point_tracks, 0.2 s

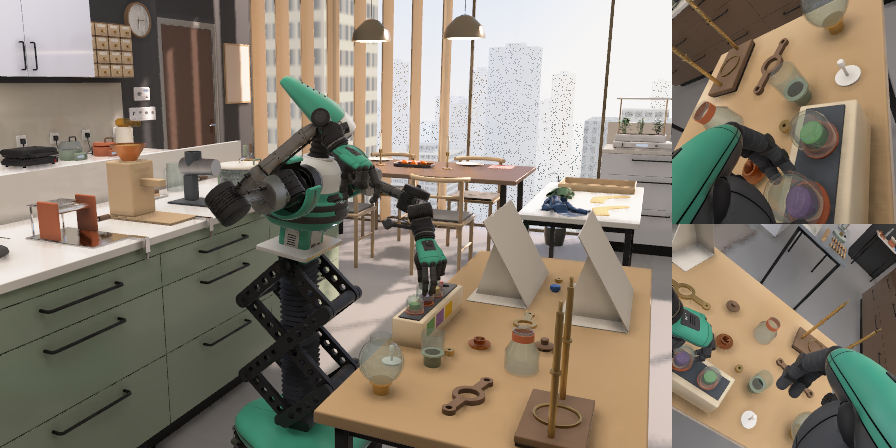R 61 -71 1696, -1 98 22, 89 10 -43, 64, tips 15 7 124, 24 86 126, 7 86 125, -10 41 66, -22 39 59. L 248 180 1820, 1 97 22, -17 -22 96, 40, tips 15 -19 124, 24 -73 125, 6 -74 125, -10 -43 56, -22 -41 51. Base. Camera 1470, 0 -98 -21
0: (359.2, 149.5, 1.669)
1: (344.0, 194.3, 1.714)
2: (373.4, 197.0, 1.677)
3: (0.015, 0.007, 0.124)
4: (0.024, 0.086, 0.126)
5: (0.007, 0.086, 0.125)
6: (-0.010, 0.041, 0.066)
7: (-0.022, 0.039, 0.059)
10: (424.8, 245.8, 1.793)
11: (420.5, 284.0, 1.849)
12: (427.0, 290.7, 1.791)
13: (0.015, -0.019, 0.124)
14: (0.024, -0.073, 0.125)
15: (0.006, -0.074, 0.125)
16: (-0.010, -0.043, 0.056)
17: (-0.022, -0.041, 0.051)
base: (0.000, 0.000, 0.000)

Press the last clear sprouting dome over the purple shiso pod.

0: (359.2, 149.3, 1.669)
1: (344.1, 194.1, 1.714)
2: (373.4, 196.8, 1.677)
4: (0.024, 0.087, 0.126)
7: (-0.021, 0.039, 0.059)
10: (425.1, 249.0, 1.795)
11: (421.6, 288.0, 1.843)
12: (426.6, 293.1, 1.800)
13: (0.019, -0.060, 0.108)
14: (0.021, -0.050, 0.119)
15: (0.005, -0.051, 0.117)
17: (-0.021, -0.041, 0.052)
